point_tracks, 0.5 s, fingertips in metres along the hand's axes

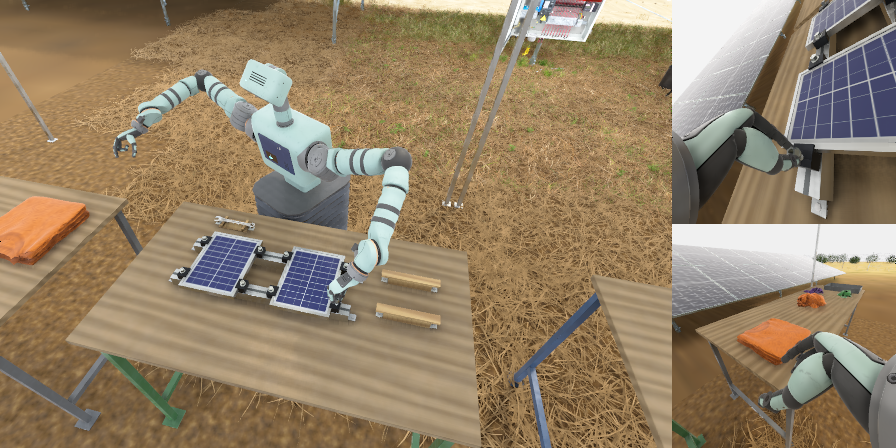R -858 -281 1368, 2 100 0, -100 2 -6, 35, tips 13 7 105, 13 71 105, 5 36 62. L 1 230 1024, -7 74 67, 86 -30 42, 3, tips 12 -27 105, 13 -47 105, 6 -38 53. Base. Camera 966, 3 -72 -70
0: (123.7, 124.5, 1.368)
1: (131.2, 153.9, 1.369)
2: (117.4, 154.0, 1.366)
3 thumb: (0.013, 0.007, 0.105)
4 index: (0.013, 0.071, 0.105)
5 middle: (0.005, 0.036, 0.062)
10: (338.4, 273.5, 0.944)
11: (338.6, 297.0, 1.029)
12: (332.1, 300.0, 1.020)
13 thumb: (0.012, -0.027, 0.105)
14 index: (0.013, -0.047, 0.105)
15 middle: (0.006, -0.038, 0.053)
base: (0.000, 0.000, 0.000)

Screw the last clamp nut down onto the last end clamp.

0: (123.7, 124.5, 1.368)
1: (131.2, 153.9, 1.370)
2: (117.3, 154.0, 1.366)
4 index: (0.013, 0.072, 0.105)
5 middle: (0.005, 0.037, 0.062)
10: (338.5, 274.6, 0.946)
11: (338.2, 298.2, 1.031)
12: (332.6, 300.8, 1.023)
13 thumb: (0.014, -0.040, 0.101)
14 index: (0.016, -0.036, 0.102)
